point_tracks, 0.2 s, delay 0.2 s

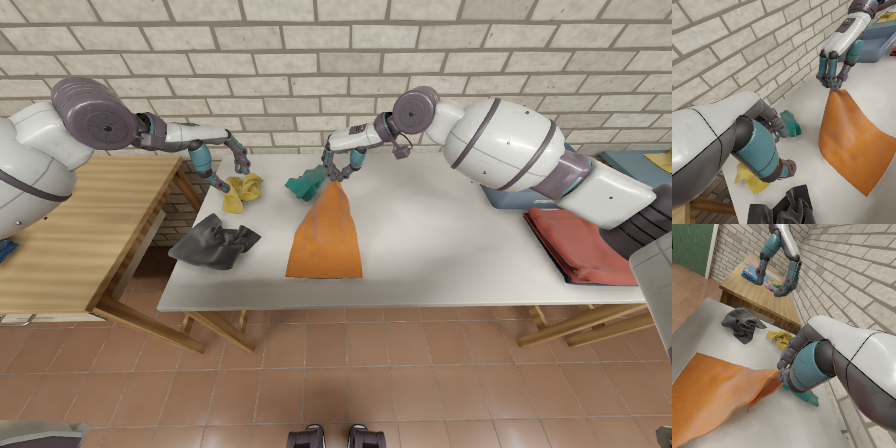R 7 -132 655, -19 56 81, -94 -35 2, 0, tips 22 53 151, 29 70 153, 7 67 152. L -250 -116 583, 20 60 77, -43 76 -48, 45, tips 21 -25 153, 30 -91 155, 6 -91 155. Base. Head 0 52. Camera 1484, 0 -62 -79
0: (347.8, 137.6, 0.558)
1: (341.0, 175.9, 0.654)
2: (334.2, 173.4, 0.655)
3: (0.022, 0.053, 0.151)
4: (0.029, 0.070, 0.153)
5: (0.007, 0.067, 0.152)
10: (200.7, 131.0, 0.491)
11: (223.3, 184.5, 0.568)
12: (240.4, 166.7, 0.599)
13: (0.021, -0.025, 0.153)
14: (0.030, -0.091, 0.155)
15: (0.006, -0.091, 0.155)
base: (0.000, 0.000, 0.000)
head: (-0.001, 0.907)

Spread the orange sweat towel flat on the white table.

0: (371.7, 111.0, 0.514)
1: (356.8, 154.8, 0.612)
2: (349.7, 151.3, 0.612)
3: (0.025, 0.078, 0.140)
4: (0.029, 0.051, 0.146)
5: (0.006, 0.062, 0.150)
10: (205.7, 132.8, 0.499)
11: (232.0, 184.9, 0.575)
12: (247.4, 166.4, 0.605)
13: (0.021, -0.026, 0.153)
head: (0.000, 0.907)
